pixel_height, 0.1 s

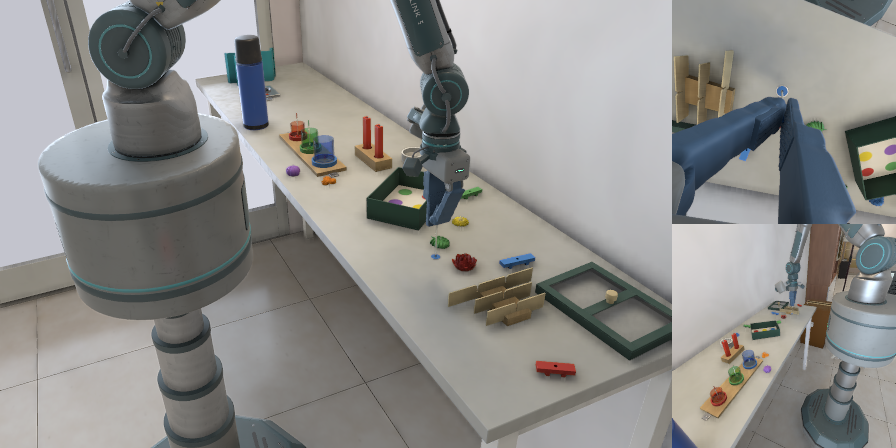R 165 557 950, 0 100 0, -41 0 91, 1. Base. Camera 685, -2 51 86, 100 4 0

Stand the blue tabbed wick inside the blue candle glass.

R425208134500500500499 B500500500
